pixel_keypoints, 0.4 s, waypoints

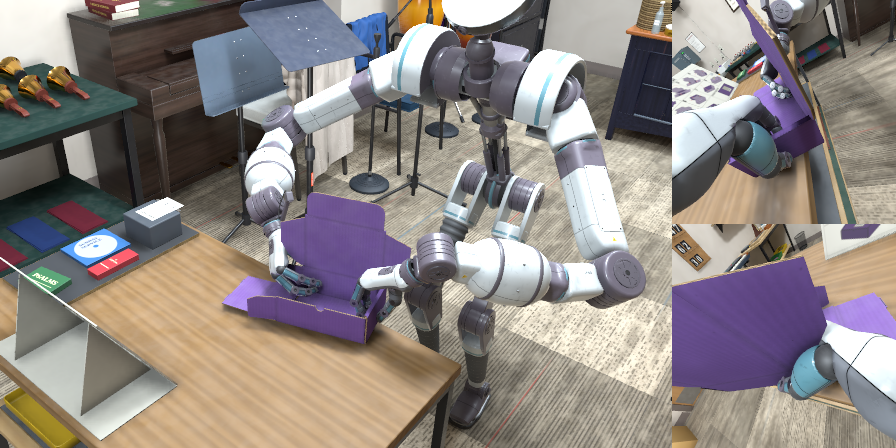R -53 151 1681, 80 59 6, -46 69 -57, 0, tips 16 45 153, 29 58 152, 6 68 153. L 95 215 1571, -9 84 54, 92 27 -27, 4, tips 22 -47 151, 30 -71 153, 6 -72 153. Base. Camera 1841, 2 -85 -52

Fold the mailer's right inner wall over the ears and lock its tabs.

R442549502480586503478595503t508528490i500489495m500494498 L544576501541637502535633501t503477491i499511496m500503499 B500500500
